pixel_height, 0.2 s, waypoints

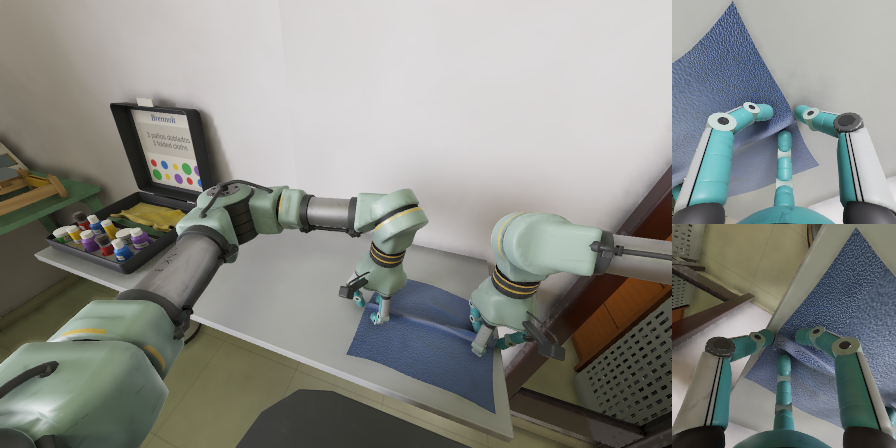R 286 464 263, 8 100 -3, -93 8 35, 31, tips 0 -22 146, 20 12 146, -21 12 146. L 76 464 340, -8 100 4, -93 -8 35, 31, tips 0 22 146, 21 -11 146, -21 -11 146. Base. Head 20 36. Camera 480, 0 59 81, 100 0 0

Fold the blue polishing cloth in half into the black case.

R486338015501500499469t500512496i487492495m514493495 L371305015499500500469t500487495i482510492m517509493 B500500500
